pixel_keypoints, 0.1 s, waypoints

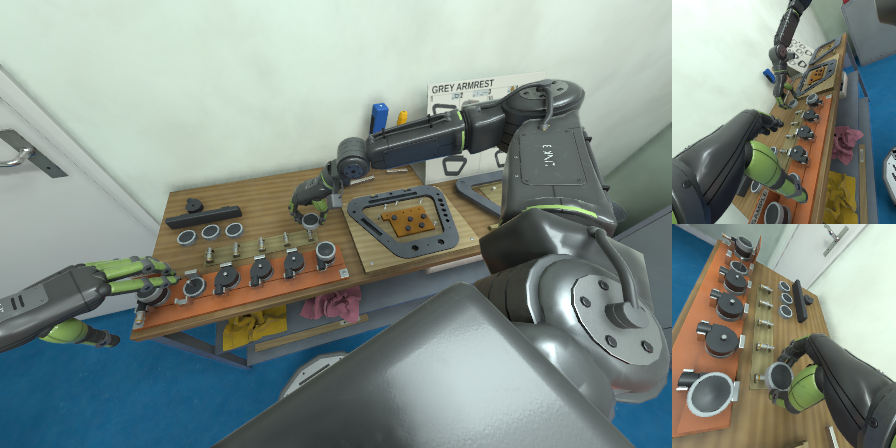R -68 -13 609, 1 63 78, -98 -15 13, 42, tips 15 19 124, 24 75 125, 6 76 125, -9 41 58, -21 40 52. L -304 131 350, 20 40 89, -61 77 -21, 96, tips 15 12 123, 21 -106 124, 4 -106 125, -13 -107 122, -28 -104 102. Base. Head -30 52. Camera 554, 0 -61 -79

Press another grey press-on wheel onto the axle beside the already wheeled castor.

R459458433475511444457506442t504544482i497477494m500476491r499501498l500500500 L198613500276673500334579502 B500500500 E503498
